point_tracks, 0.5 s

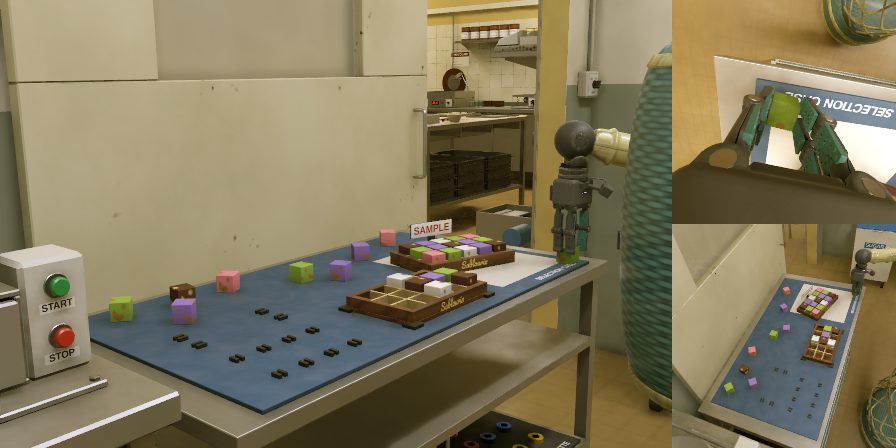R 527 43 1651, 2 98 19, -76 14 -64, 36. Camera 427, -2 -98 -19
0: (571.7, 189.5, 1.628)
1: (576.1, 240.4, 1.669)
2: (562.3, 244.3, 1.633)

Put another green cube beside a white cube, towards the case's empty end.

0: (568.8, 176.1, 1.613)
1: (573.9, 228.0, 1.652)
2: (558.9, 231.3, 1.620)
